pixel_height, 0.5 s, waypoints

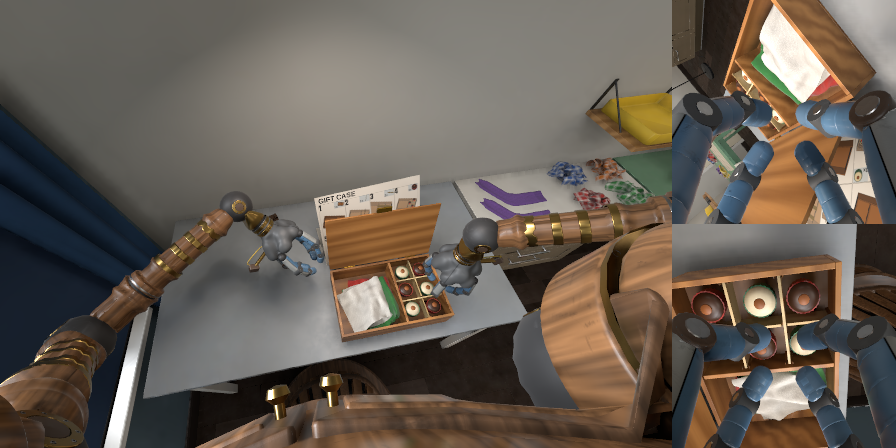R 334 799 316, 0 100 -1, -66 -1 -75, 39, tips 0 -29 178, 29 0 179, 0 29 179, -29 0 179. L -75 753 363, 66 71 -23, -75 64 -19, 36, tips 0 28 179, 28 0 179, 0 -28 179, -27 0 179. Base. Camera 1007, 0 83 56, 100 0 0

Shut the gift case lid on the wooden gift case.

R453277213501507500499t500500500i501499500m500500500r499500500 L304257266482478479500i500500500m500500500r500500500 B500500500
